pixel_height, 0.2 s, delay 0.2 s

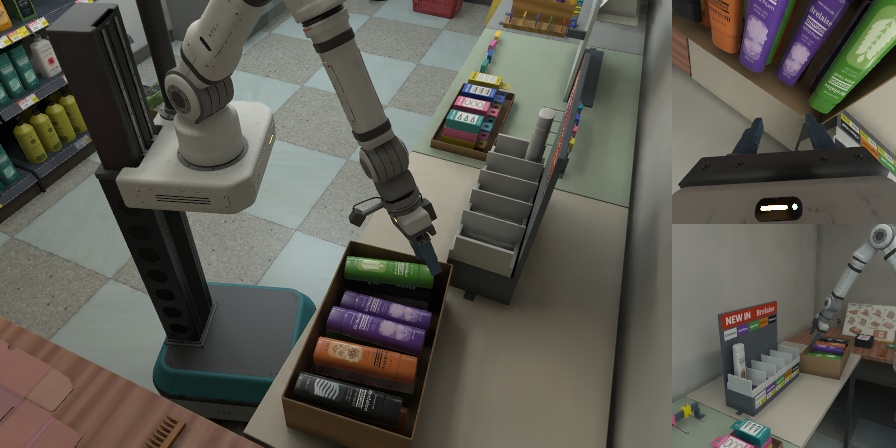R 167 736 641, 40 87 -28, -23 39 89, 60. Base. Camera 937, -1 71 71, 100 1 0

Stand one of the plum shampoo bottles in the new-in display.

R403278190523529504500 B500500500
